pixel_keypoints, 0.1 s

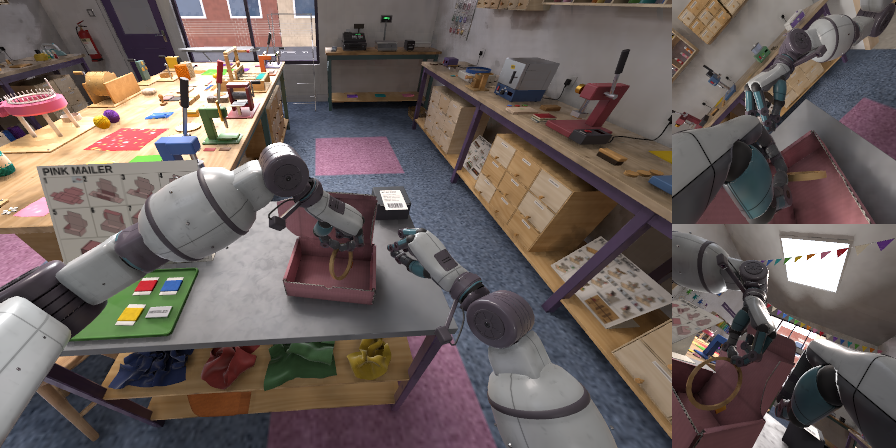R 147 64 621, -40 1 92, -30 -95 -12, 0, tips 20 47 154, 25 63 155, 9 54 93. L 9 59 626, -4 62 79, -100 -6 0, 0, tips 24 -49 132, 28 -65 136, 9 -55 82. Base. Head 0 42. Camera 602, 0 -74 -67

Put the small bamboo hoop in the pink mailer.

R593544500559544501556529499t501503499i499501500m500500499 L509499528503541525510542525t501497499i501505496m500500500 B500500500
